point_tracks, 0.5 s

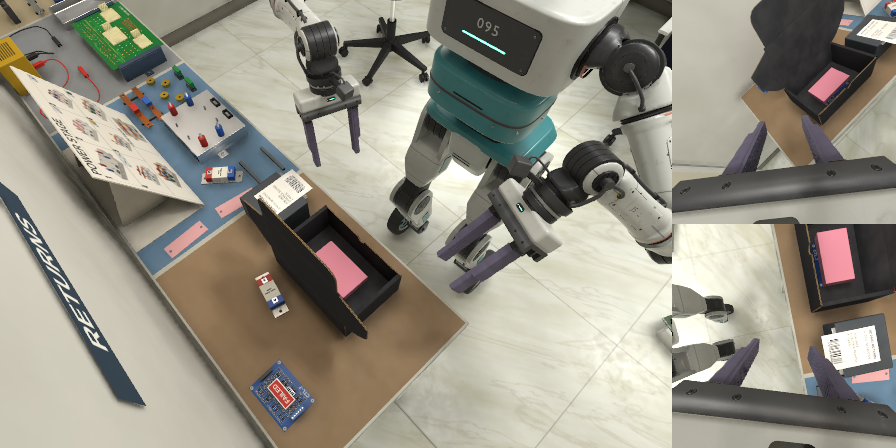R 1 -162 968, 13 67 73, -92 35 -16, 84. L 199 77 726, -64 61 47, -13 -69 72, 61. Base. Camera 888, -4 -49 -87
0: (327.9, 106.3, 0.880)
1: (356.2, 144.9, 0.976)
2: (313.9, 159.5, 0.960)
10: (510.4, 225.4, 0.669)
11: (444.4, 250.5, 0.755)
12: (459.6, 286.5, 0.697)
base: (0.000, 0.000, 0.000)

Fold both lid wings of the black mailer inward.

0: (306.1, 100.2, 0.839)
1: (332.4, 144.0, 0.931)
2: (298.8, 156.5, 0.914)
10: (499.3, 247.2, 0.625)
11: (436.4, 260.6, 0.728)
12: (438.1, 300.3, 0.673)
